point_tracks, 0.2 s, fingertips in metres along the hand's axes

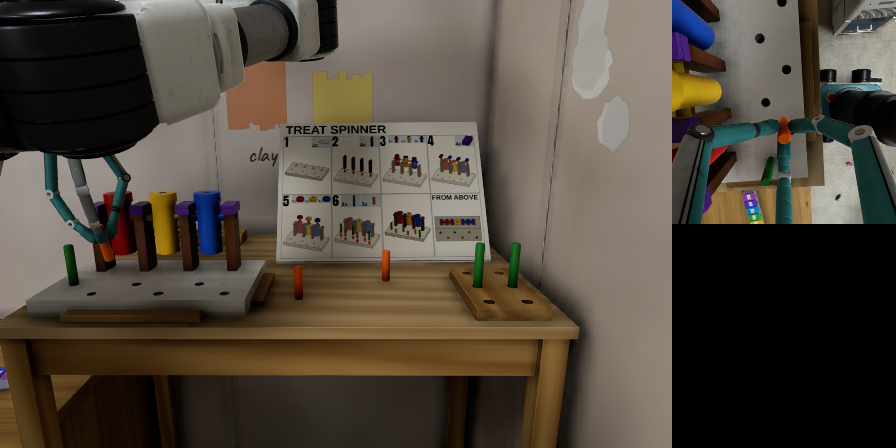R -346 16 658, 18 96 24, -57 30 -77, 9, tips 0 -11 198, 9 6 198, -9 5 199. Camera 287, -1 -97 -24
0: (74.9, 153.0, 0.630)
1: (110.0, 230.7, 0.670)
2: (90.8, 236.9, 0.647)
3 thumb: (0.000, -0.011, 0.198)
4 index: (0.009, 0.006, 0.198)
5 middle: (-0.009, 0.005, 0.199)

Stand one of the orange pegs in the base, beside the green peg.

0: (55.4, 170.0, 0.628)
1: (88.7, 248.0, 0.664)
2: (75.1, 252.6, 0.649)
3 thumb: (0.000, -0.002, 0.196)
4 index: (-0.003, -0.001, 0.193)
5 middle: (0.004, -0.001, 0.193)
